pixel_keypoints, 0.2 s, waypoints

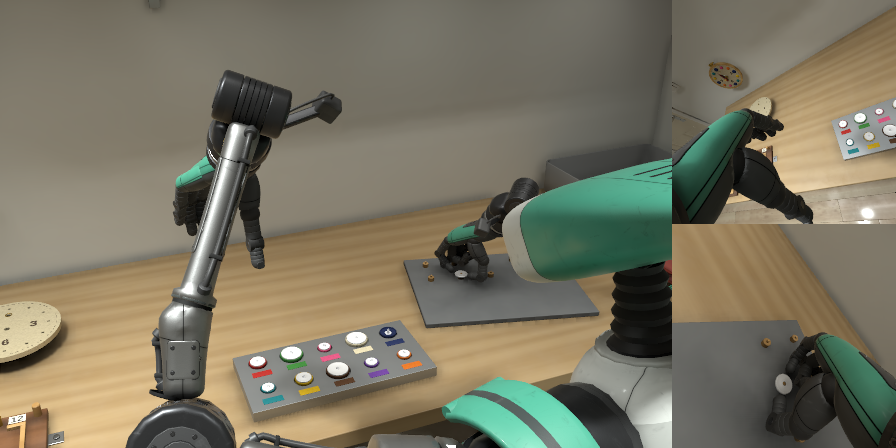R 249 105 1426, 2 90 44, -75 -28 60, 19, tips 17 23 106, 17 71 108, 6 43 74, -10 40 66, -21 39 59. L -123 19 866, 3 90 44, 57 35 -75, 96, tips 15 12 123, 21 -106 124, 4 -106 125, -13 -107 122, -28 -104 102. Base. Camera 1578, -3 -90 -44

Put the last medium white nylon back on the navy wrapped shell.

R627496500631581501616573499t500504500i501496499m500500501r500500500l500500500 B500500500
